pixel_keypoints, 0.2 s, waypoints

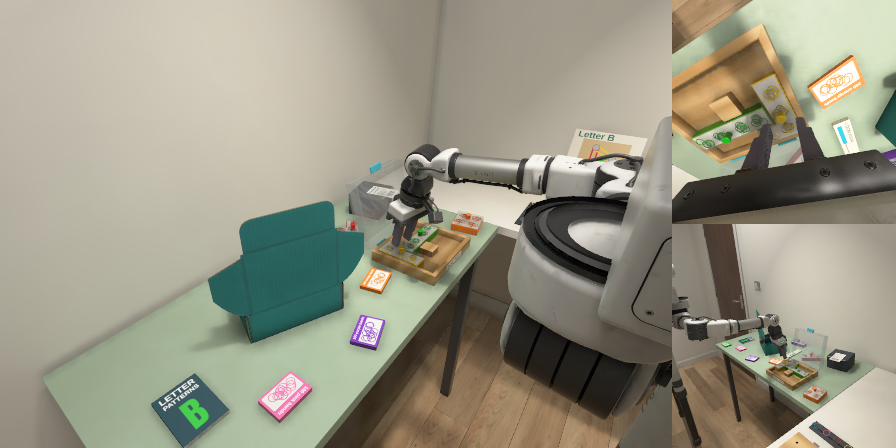R 169 36 952, -10 76 64, -78 34 -53, 34. Base. Camera 599, -2 -87 -50

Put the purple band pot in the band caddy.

R575449456569504460557517452 B500500500
